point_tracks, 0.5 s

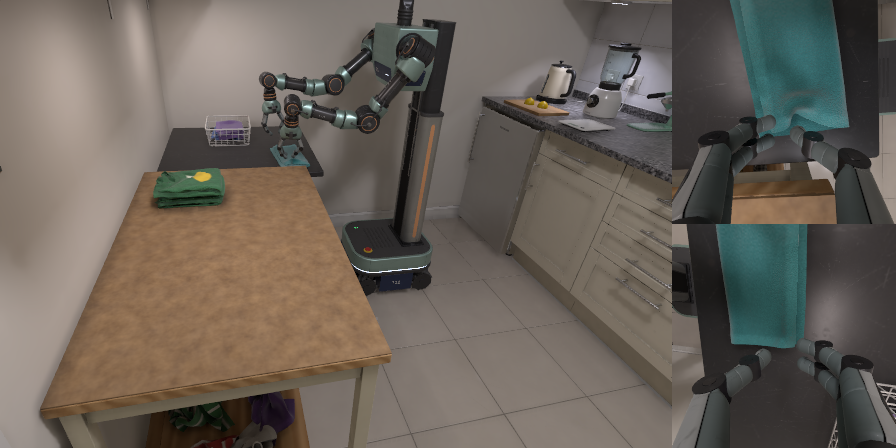R -295 -449 1900, 7 88 47, -93 23 -29, 28, tips 0 -23 146, 12 22 147, -12 22 147. L -203 -304 1731, -13 72 68, 99 4 14, 15, tips 0 15 143, 12 -17 145, -12 -17 145. Base. Camera 632, 5 -86 -50
0: (270.2, 104.8, 1.843)
1: (278.7, 129.3, 1.907)
2: (269.0, 130.9, 1.893)
3: (0.000, -0.023, 0.146)
4: (0.012, 0.022, 0.147)
5: (-0.012, 0.022, 0.147)
10: (290.1, 129.8, 1.650)
11: (292.8, 154.2, 1.734)
12: (284.8, 153.6, 1.729)
13: (0.000, 0.015, 0.143)
14: (0.012, -0.017, 0.145)
15: (-0.012, -0.017, 0.145)
base: (0.000, 0.000, 0.000)

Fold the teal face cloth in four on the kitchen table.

0: (270.2, 104.8, 1.843)
1: (278.6, 129.4, 1.907)
2: (268.9, 131.0, 1.893)
3: (0.000, -0.024, 0.145)
10: (291.7, 134.0, 1.665)
11: (295.3, 158.0, 1.750)
12: (284.6, 157.1, 1.743)
13: (0.000, 0.023, 0.146)
14: (0.012, -0.022, 0.147)
15: (-0.012, -0.022, 0.147)
